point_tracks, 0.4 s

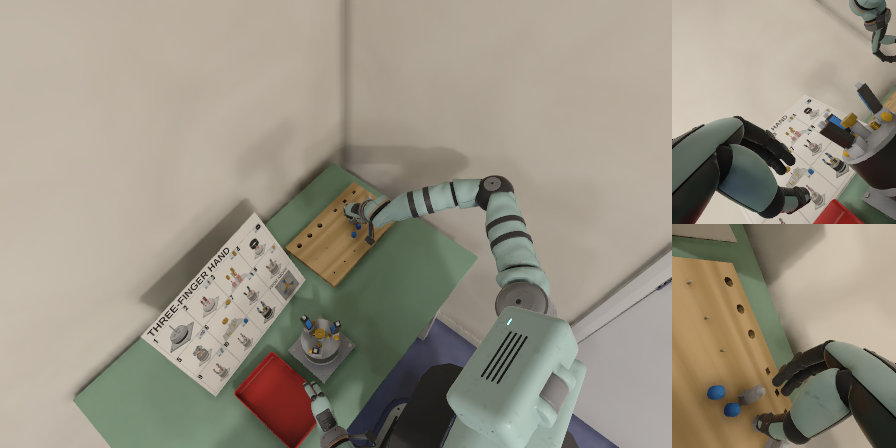R 67 -18 1385, 20 27 94, -85 -44 30, 29, tips 13 19 104, 20 60 105, 5 60 105. L -54 408 1082, -35 -12 93, 38 89 26, 24, tips 13 -21 104, 18 -58 105, 4 -58 105. Base. Camera 2086, -1 -53 -85
0: (350.3, 205.6, 1.272)
1: (363.4, 220.7, 1.378)
2: (349.9, 213.9, 1.393)
3: (0.013, 0.019, 0.104)
4: (0.020, 0.060, 0.105)
5: (0.005, 0.060, 0.105)
10: (329.1, 417.4, 0.970)
11: (316.2, 398.4, 1.088)
12: (308.9, 384.0, 1.076)
13: (0.013, -0.021, 0.104)
14: (0.018, -0.058, 0.105)
15: (0.004, -0.058, 0.105)
base: (0.000, 0.000, 0.000)

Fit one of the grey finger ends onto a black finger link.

0: (353.9, 188.1, 1.341)
1: (365.2, 207.4, 1.442)
2: (353.4, 199.5, 1.460)
3: (0.013, 0.018, 0.104)
4: (0.020, 0.059, 0.105)
5: (0.005, 0.059, 0.105)
10: (329.1, 417.4, 0.971)
11: (316.2, 398.4, 1.088)
12: (309.0, 384.0, 1.076)
14: (0.018, -0.058, 0.106)
